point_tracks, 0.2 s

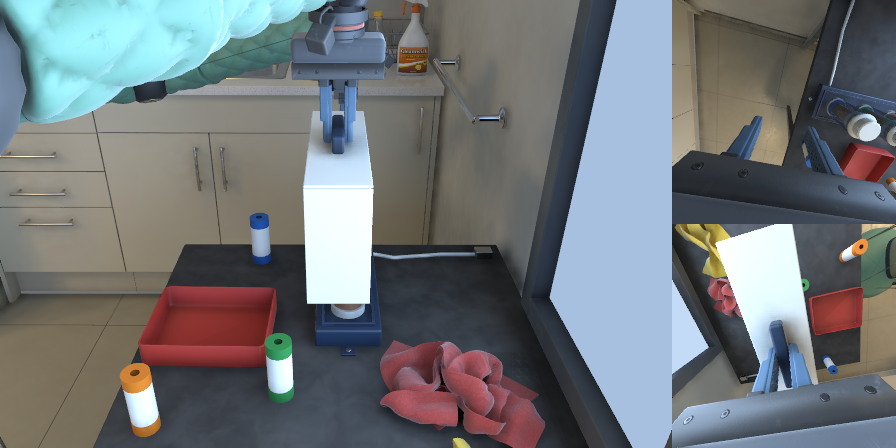R 3 -120 739, 0 87 49, -100 0 1, 16. L 19 -202 1180, 0 88 48, 0 48 -88, 59. Camera 1416, 0 -88 -48
0: (337.0, 34.9, 0.680)
1: (350.8, 130.4, 0.738)
2: (323.3, 130.5, 0.739)
10: (344.6, 67.2, 1.122)
11: (344.4, 132.0, 1.145)
12: (343.9, 119.4, 1.214)

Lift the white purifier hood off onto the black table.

0: (332.3, 44.5, 0.634)
1: (340.8, 145.7, 0.692)
2: (324.2, 145.6, 0.692)
10: (344.7, 67.2, 1.122)
11: (344.5, 132.0, 1.145)
12: (343.9, 119.4, 1.214)
